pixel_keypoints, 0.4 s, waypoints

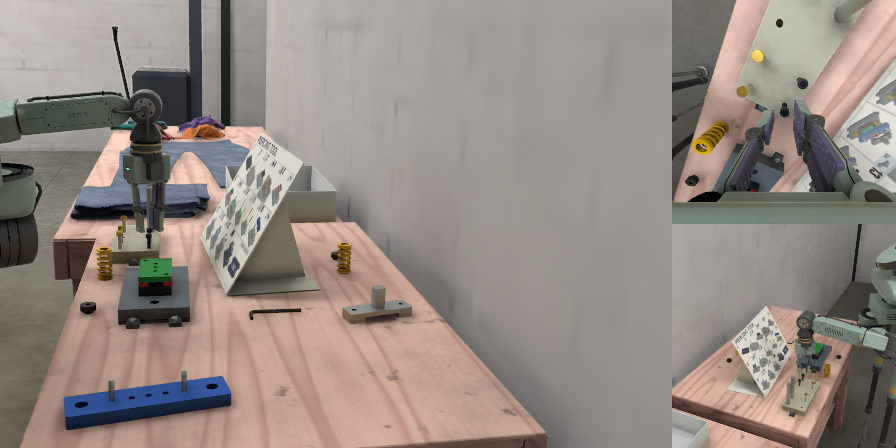R -401 -3 1598, -4 97 25, 75 -14 65, 25. Base. Camera 497, 4 -97 -25

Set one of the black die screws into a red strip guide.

R311425503 B500500500
